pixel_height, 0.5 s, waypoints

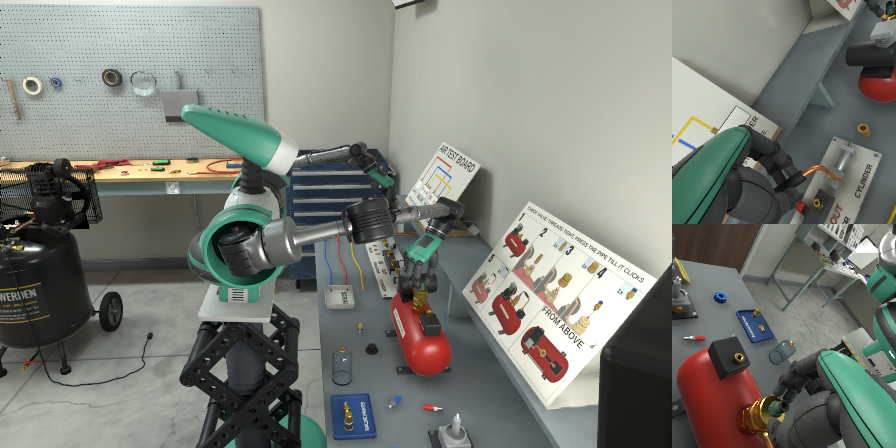R 239 591 1046, 0 100 0, -81 0 -59, 24, tips 15 27 124, 24 66 125, 7 66 126, -10 40 66, -21 39 59. L 170 516 1483, 1 100 0, -89 1 45, 8, tips 15 -35 123, 24 -58 125, 6 -58 125, -10 -43 56, -22 -42 51. Base. Camera 818, 0 37 93, 100 0 0

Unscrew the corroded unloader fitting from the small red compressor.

R421283225499621500488t500507500i500495500m500492500r500500500l500500500 L381205302500500500492t501488495i498505498m500506498r500500500l500500500 B500500500
